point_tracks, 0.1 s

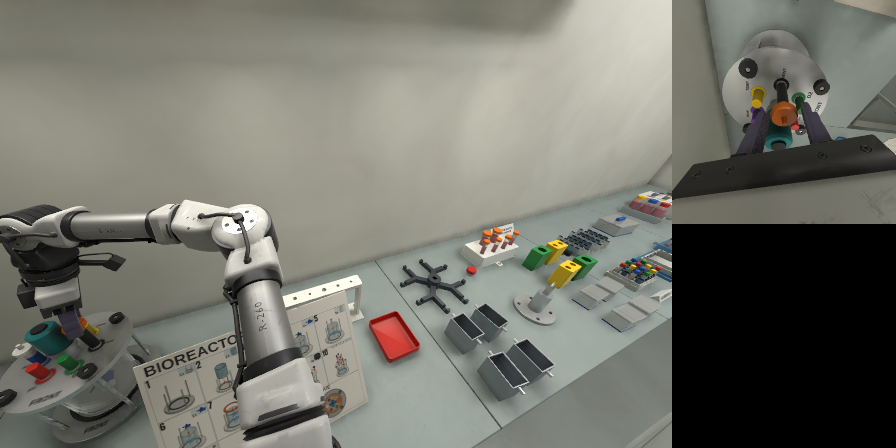R -548 208 468, -17 91 39, 73 38 -57, 46. Base. Camera 700, 0 -83 -56
0: (54.7, 275.8, 0.422)
1: (71.9, 313.1, 0.487)
2: (73.8, 333.1, 0.449)
base: (0.000, 0.000, 0.000)

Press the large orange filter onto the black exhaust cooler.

0: (54.6, 275.6, 0.422)
1: (71.7, 312.9, 0.487)
2: (73.6, 333.0, 0.449)
